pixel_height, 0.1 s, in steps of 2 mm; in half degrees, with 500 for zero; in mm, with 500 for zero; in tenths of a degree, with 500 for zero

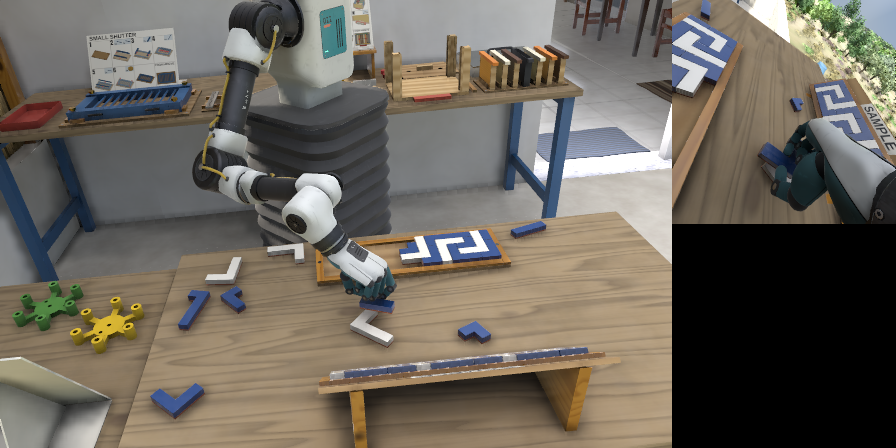R 14 668 807, 0 100 0, 95 0 -32, 8, tips 18 30 107, 18 62 108, 6 45 63, -10 43 56, -22 42 50. Base. Camera 1536, -4 52 85, 100 8 0

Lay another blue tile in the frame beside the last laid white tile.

R368298434500500500492t500511494i502488494m500500500r500499500l500500500 B505510543
